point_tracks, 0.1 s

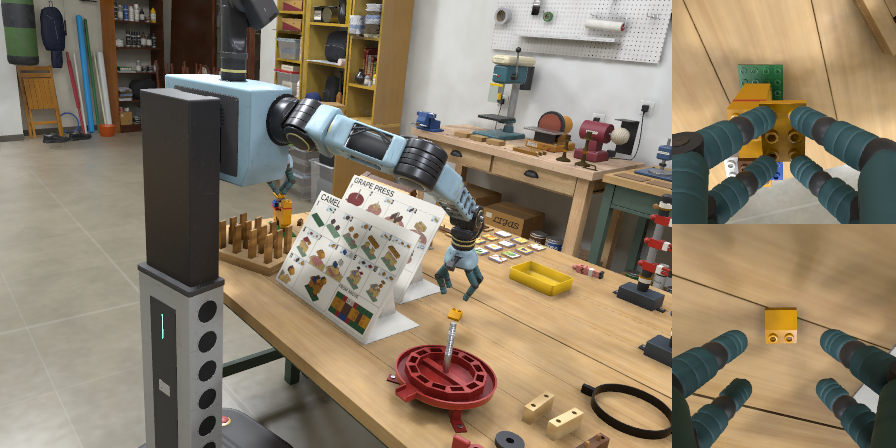R 327 177 1499, -1 90 44, -85 -23 46, 45, tips 19 -30 131, 19 30 131, -19 30 131, -19 -30 131. L -201 -121 1975, -8 94 33, -94 4 -35, 8, tips 19 11 130, 19 -13 130, -19 -12 129, -19 12 130. Base. Camera 1501, 7 -94 -33
0: (461.3, 249.6, 1.446)
1: (468.0, 292.2, 1.484)
2: (445.1, 285.3, 1.514)
3: (0.019, -0.030, 0.131)
4: (0.019, 0.030, 0.131)
5: (-0.019, 0.030, 0.131)
6: (-0.019, -0.030, 0.131)
10: (279.9, 155.8, 1.936)
11: (274.4, 189.1, 1.970)
12: (282.1, 188.9, 1.980)
13: (0.019, 0.011, 0.130)
14: (0.019, -0.013, 0.130)
15: (-0.019, -0.012, 0.129)
16: (-0.019, 0.012, 0.130)
base: (0.000, 0.000, 0.000)

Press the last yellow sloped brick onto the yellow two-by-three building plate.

0: (460.6, 252.5, 1.449)
1: (467.7, 294.9, 1.486)
2: (444.8, 288.0, 1.516)
4: (0.019, 0.031, 0.132)
6: (-0.019, -0.031, 0.131)
10: (279.8, 155.8, 1.936)
11: (275.4, 189.1, 1.971)
12: (280.8, 189.0, 1.978)
13: (0.019, 0.001, 0.126)
14: (0.019, 0.003, 0.123)
15: (-0.019, 0.002, 0.123)
16: (-0.019, -0.003, 0.123)
